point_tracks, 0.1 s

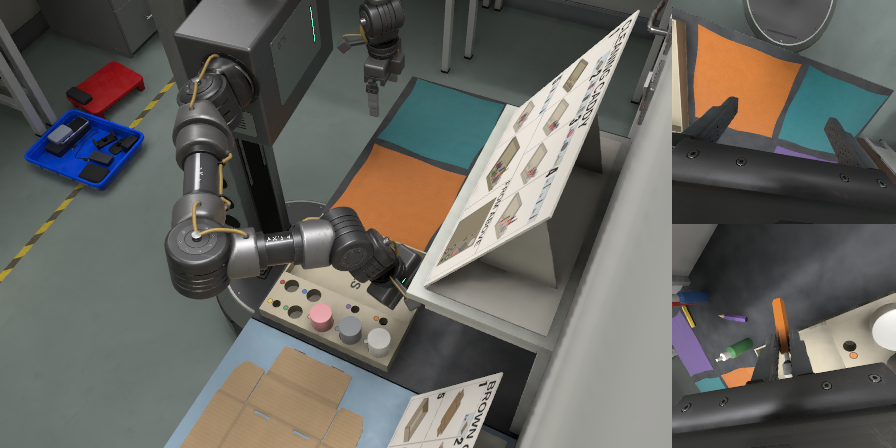R 162 134 1313, 52 38 77, -59 81 -1, 15. L 108 -295 1514, 8 60 80, 39 -76 53, 110. Base. Camera 1253, -8 -60 -80
0: (389.7, 271.3, 1.221)
1: (422.7, 284.1, 1.313)
2: (412.3, 298.5, 1.312)
10: (381.7, 50.0, 1.418)
11: (392.6, 74.3, 1.548)
12: (372.7, 111.7, 1.480)
base: (0.000, 0.000, 0.000)

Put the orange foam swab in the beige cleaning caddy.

0: (384.2, 273.5, 1.210)
1: (415.1, 285.5, 1.305)
2: (404.6, 296.6, 1.308)
10: (381.6, 50.0, 1.418)
11: (392.6, 74.3, 1.548)
12: (372.7, 111.8, 1.480)
